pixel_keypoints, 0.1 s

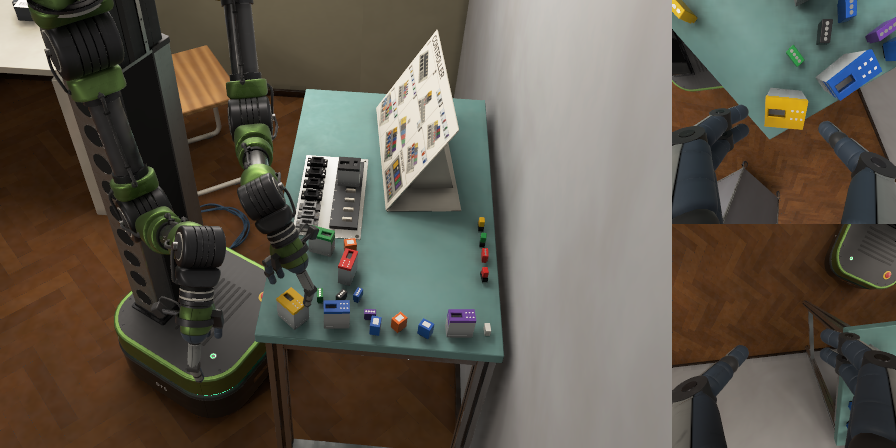R -245 243 1348, -1 68 73, 14 -72 68, 79, tips 0 -49 146, 12 48 147, -12 48 147. L -95 136 1519, 0 68 73, 71 52 -48, 77, tips 0 48 145, 12 -47 147, -12 -47 147. Base. Camera 1303, 1 -68 -73

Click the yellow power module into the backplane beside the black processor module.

R361633500363725499376656502t500499500i500501500m500501500 L452541500472617499439576501t500500500i500500500m500500500 B500500500
